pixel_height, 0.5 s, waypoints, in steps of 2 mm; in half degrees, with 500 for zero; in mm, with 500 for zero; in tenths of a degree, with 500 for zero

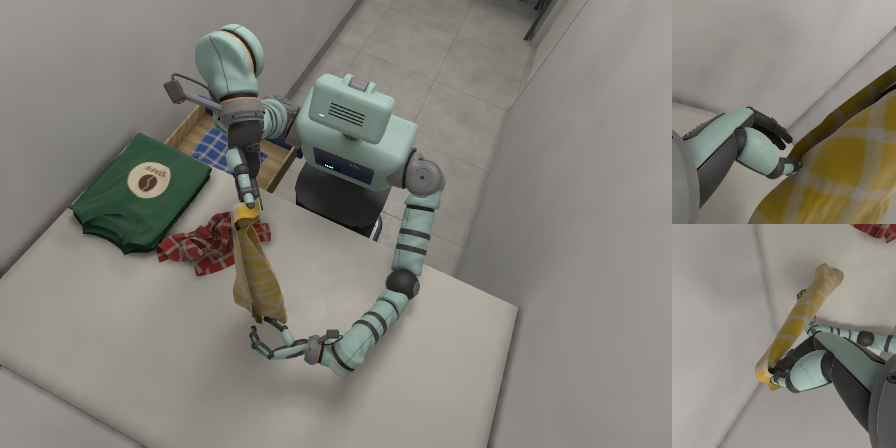R -71 447 248, 26 -10 -96, 3 99 -10, 0, tips 13 34 104, 18 41 105, 4 40 105. L -82 866 171, -68 -6 73, 73 0 69, 21, tips 13 -23 104, 18 -57 105, 3 -57 105. Base. Camera 1898, 9 89 45, 99 -10 0

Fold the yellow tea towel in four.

R249204726500500500500t506538476i496475484m501487492 L255318516500500500500t500500500i500500500m500499500 B500500500
